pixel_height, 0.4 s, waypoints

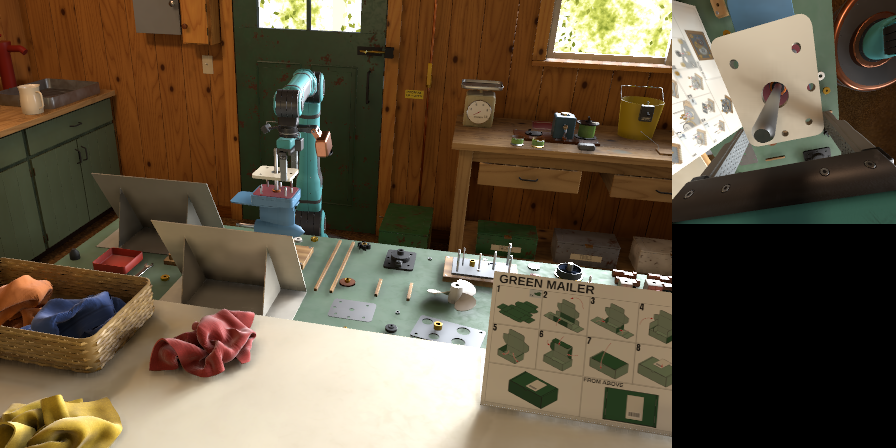R -139 647 1831, 0 100 0, 23 0 97, 102. Base. Camera 967, 1 41 91, 100 -2 0

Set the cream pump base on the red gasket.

R288178294500500500491 B500500500
